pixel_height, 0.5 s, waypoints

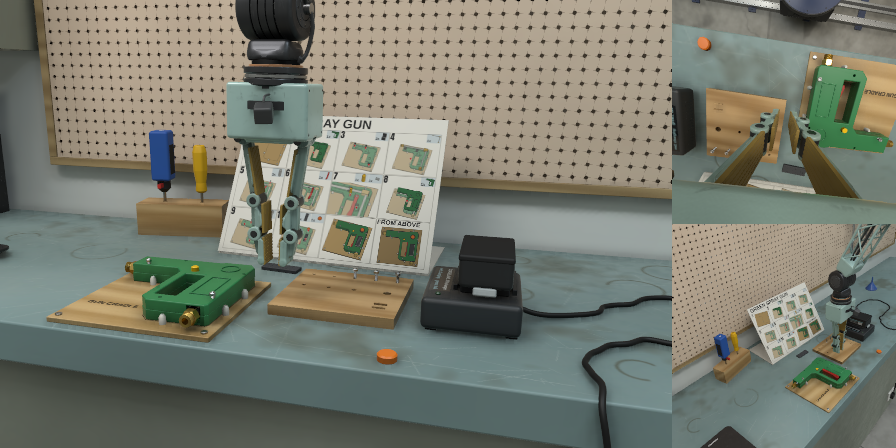R -88 253 878, -1 100 -1, -97 -1 26, 20. Camera 349, 0 24 97, 100 -1 0

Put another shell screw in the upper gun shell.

R353240082501500498500
